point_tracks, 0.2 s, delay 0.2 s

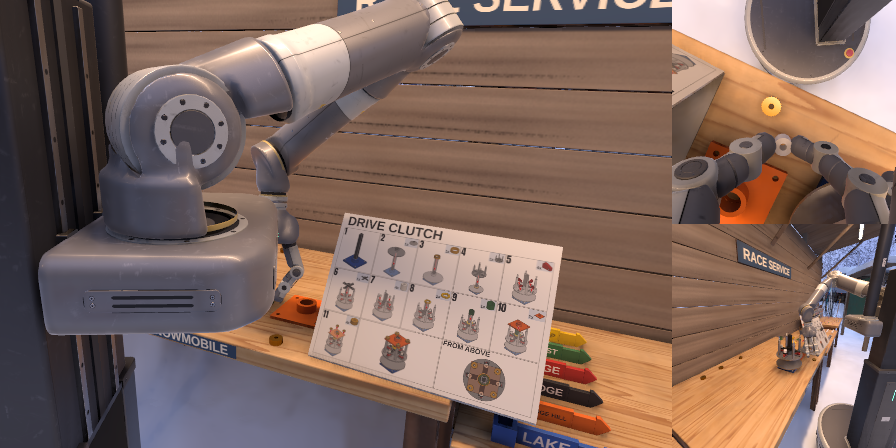R -140 142 936, -5 100 7, -100 -5 -1, 12, tips 0 -20 175, 30 110 169, 0 16 178, -30 110 169. Base. Camera 496, 5 -96 -27
0: (270.9, 233.9, 0.927)
1: (276.4, 290.9, 0.936)
2: (261.0, 290.2, 0.936)
3: (0.000, -0.020, 0.175)
4: (0.030, 0.110, 0.169)
5: (0.000, 0.016, 0.178)
6: (-0.030, 0.110, 0.169)
base: (0.000, 0.000, 0.000)

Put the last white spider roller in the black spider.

0: (239.7, 184.2, 0.923)
1: (243.6, 241.7, 0.932)
2: (233.9, 241.5, 0.930)
3: (0.000, -0.010, 0.171)
4: (0.030, 0.105, 0.172)
5: (0.000, 0.001, 0.172)
6: (-0.030, 0.107, 0.171)
